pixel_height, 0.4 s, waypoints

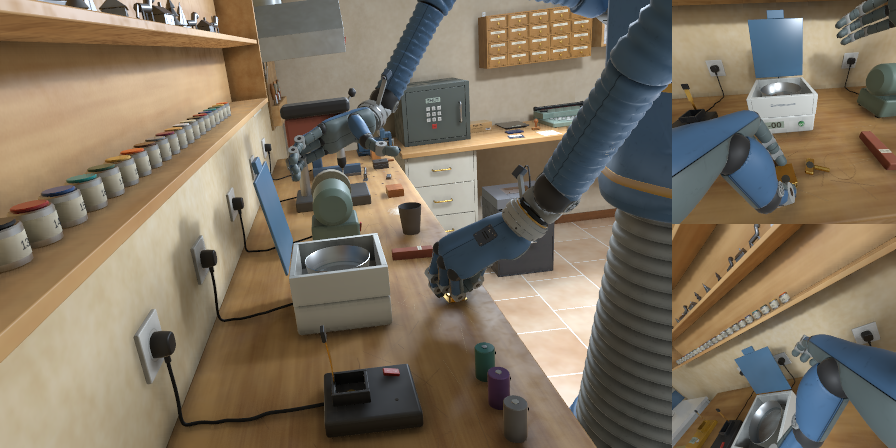R -11 264 1233, 3 47 -88, -100 0 -4, 154, tips 26 -51 172, 37 200 172, 7 201 173, -22 201 168. L 204 525 1017, -10 88 46, 98 0 21, 20, tips 27 -44 198, 28 -109 200, 11 -71 102, -18 -68 90. Camera 555, -4 32 95, 99 12 0

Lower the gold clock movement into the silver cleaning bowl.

R343161291501501500500t500500500i500500500m500500499r500501500 L448260091501500501484t502485496i502515497m500499499r500499500
